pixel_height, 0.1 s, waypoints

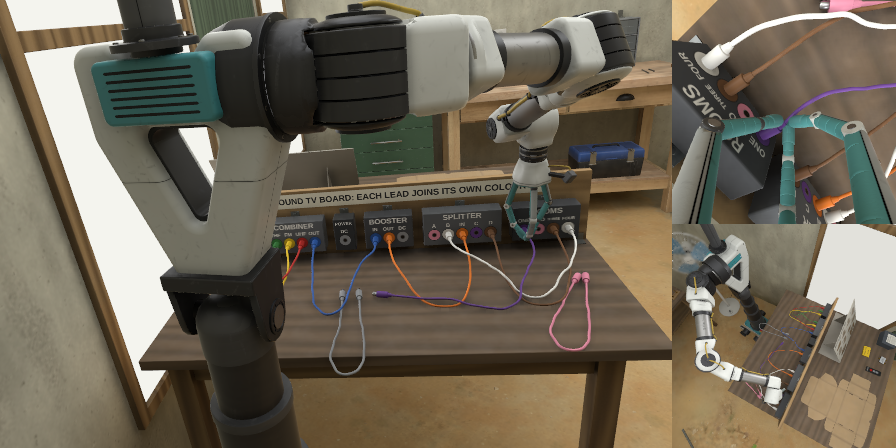R 408 552 1092, 2 99 12, -93 6 -36, 5, tips 0 -8 198, 7 9 199, -2 8 199. Base. Camera 616, -5 40 92, 99 11 0

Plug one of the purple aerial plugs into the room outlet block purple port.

R526233064503499500502t500514495i484486493m514486492 B500500500
